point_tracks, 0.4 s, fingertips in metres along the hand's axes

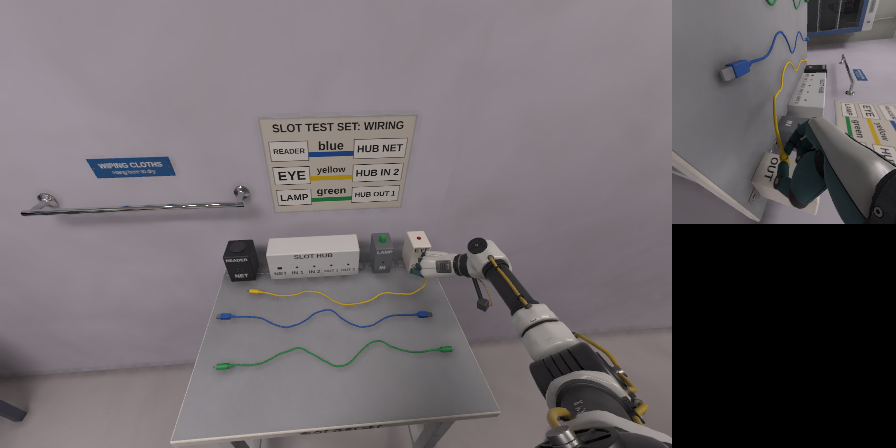R 276 141 867, -7 8 99, -100 6 -8, 2, tips 17 35 106, 18 59 107, 7 45 62, -10 43 55, -22 42 51. Base. Camera 706, 0 -78 -62
0: (438.4, 270.8, 0.748)
1: (424.9, 267.1, 0.868)
2: (418.1, 267.6, 0.866)
3 thumb: (0.017, 0.035, 0.106)
4 index: (0.018, 0.059, 0.107)
5 middle: (0.007, 0.045, 0.062)
6 ring: (-0.010, 0.043, 0.055)
7 little: (-0.022, 0.042, 0.051)
base: (0.000, 0.000, 0.000)

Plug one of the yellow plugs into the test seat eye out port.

0: (436.5, 268.5, 0.759)
1: (423.2, 265.5, 0.879)
2: (417.1, 266.0, 0.877)
3 thumb: (0.017, 0.044, 0.101)
4 index: (0.020, 0.050, 0.102)
5 middle: (0.007, 0.045, 0.063)
6 ring: (-0.010, 0.043, 0.056)
7 little: (-0.021, 0.042, 0.051)
